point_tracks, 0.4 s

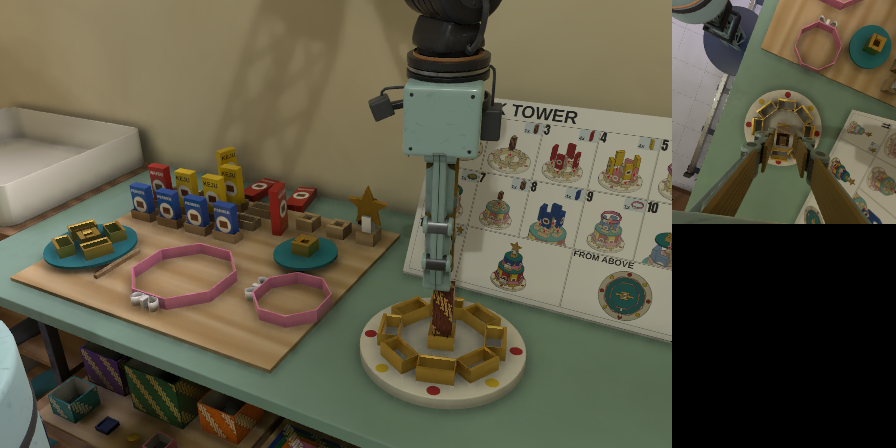R 130 48 804, 3 89 46, 25 -45 86, 36. Camera 551, -4 -89 -45
0: (442.1, 173.5, 0.749)
1: (435.6, 272.8, 0.780)
2: (440.4, 250.5, 0.828)

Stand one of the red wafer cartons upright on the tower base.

0: (410.4, 113.9, 0.784)
1: (410.5, 211.5, 0.815)
2: (407.2, 191.7, 0.867)
